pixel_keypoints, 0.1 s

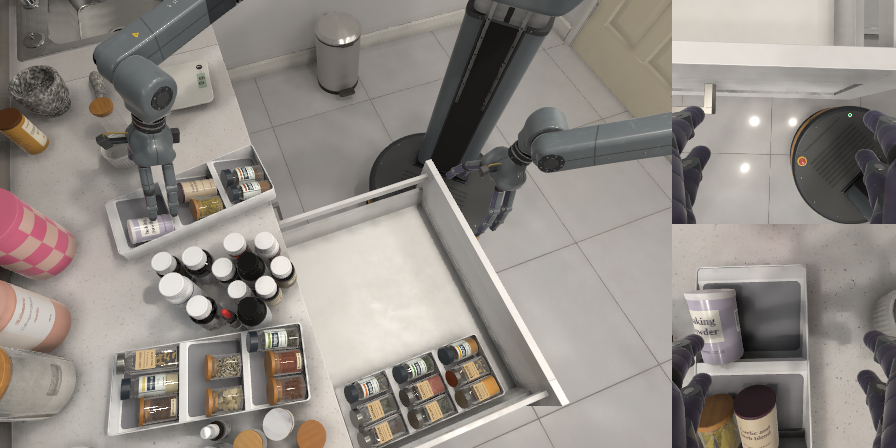R -423 -97 885, -33 55 77, -45 -80 38, 151, tips 22 -88 176, 22 88 176, -22 87 176, -22 -88 176. L 368 -67 1038, -32 50 80, -35 -85 40, 151, tips 22 88 176, 22 -88 176, -22 -88 176, -22 88 176. Camera 1755, 0 -43 -90

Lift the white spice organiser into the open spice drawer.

R324380512335475513315396509t500500499i500500500m500500500r500501500 L663421500
